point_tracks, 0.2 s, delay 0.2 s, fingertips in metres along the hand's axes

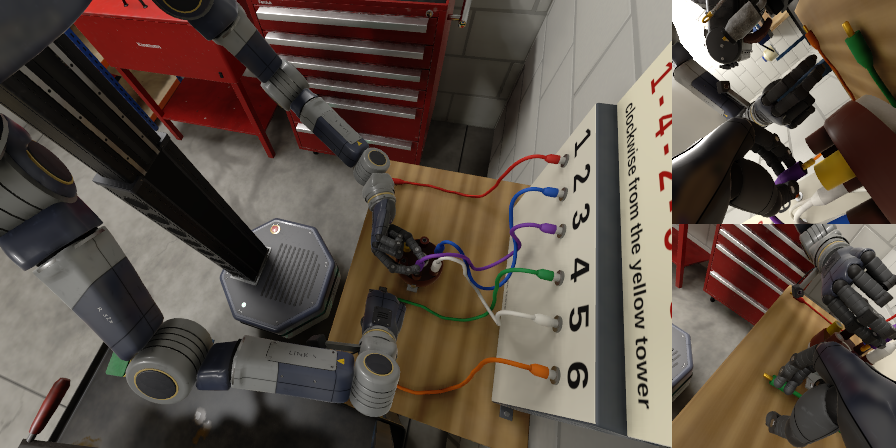R 82 193 708, 6 33 94, 25 -92 31, 27, tips 15 26 125, 24 68 125, 6 68 126, -10 40 66, -21 39 60. L 160 76 637, 74 56 -36, 66 -71 25, 10, tips 15 -34 124, 24 -60 126, 5 -60 125, -10 -43 55, -22 -42 51. Base. Camera 1586, -13 -42 -90
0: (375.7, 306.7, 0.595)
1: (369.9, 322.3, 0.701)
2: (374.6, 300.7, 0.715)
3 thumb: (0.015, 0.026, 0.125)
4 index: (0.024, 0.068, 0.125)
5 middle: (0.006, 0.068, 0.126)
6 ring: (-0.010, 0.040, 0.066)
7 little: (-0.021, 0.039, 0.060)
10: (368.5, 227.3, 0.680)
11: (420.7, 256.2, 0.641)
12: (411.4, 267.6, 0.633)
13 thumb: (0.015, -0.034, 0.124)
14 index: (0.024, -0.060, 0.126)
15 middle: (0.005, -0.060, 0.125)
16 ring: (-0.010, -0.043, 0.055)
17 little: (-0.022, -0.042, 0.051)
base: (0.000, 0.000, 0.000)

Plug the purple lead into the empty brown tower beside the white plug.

0: (375.6, 306.7, 0.595)
1: (369.9, 322.2, 0.701)
2: (374.5, 300.7, 0.715)
3 thumb: (0.016, 0.026, 0.125)
7 little: (-0.022, 0.039, 0.059)
10: (369.2, 230.3, 0.690)
11: (419.1, 260.7, 0.649)
12: (413.1, 268.2, 0.644)
13 thumb: (0.014, -0.063, 0.111)
14 index: (0.021, -0.043, 0.119)
15 middle: (0.005, -0.047, 0.119)
16 ring: (-0.010, -0.044, 0.055)
17 little: (-0.021, -0.042, 0.051)
